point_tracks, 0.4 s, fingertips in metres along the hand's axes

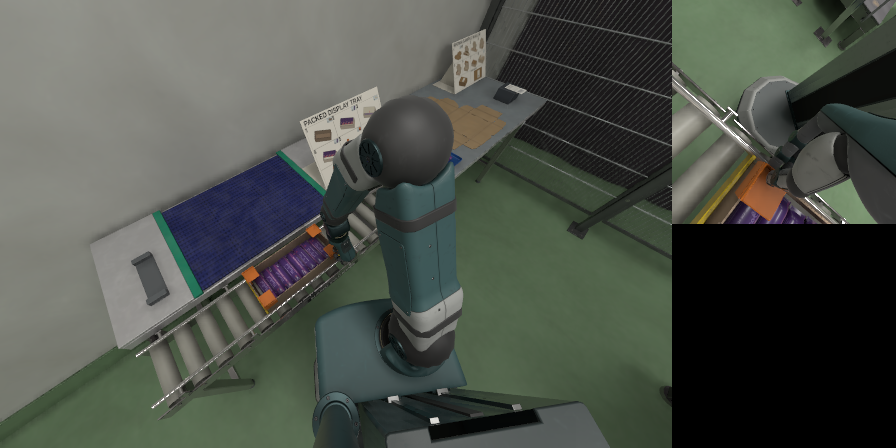R 5 100 791, -33 23 91, 58 82 0, 0, tips 14 37 125, 21 51 125, 4 52 125. Base. Head -7 56. Camera 1607, 0 -56 -83
0: (349.8, 246.7, 0.681)
1: (334.9, 249.0, 0.791)
2: (338.1, 253.6, 0.791)
3 thumb: (0.014, 0.037, 0.125)
4 index: (0.021, 0.051, 0.125)
5 middle: (0.004, 0.052, 0.125)
base: (0.000, 0.000, 0.000)
head: (-0.121, 0.976)

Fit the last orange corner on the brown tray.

0: (349.4, 247.1, 0.682)
1: (333.9, 248.4, 0.791)
2: (338.5, 254.9, 0.791)
3 thumb: (0.014, 0.032, 0.125)
4 index: (0.021, 0.056, 0.125)
5 middle: (0.004, 0.057, 0.126)
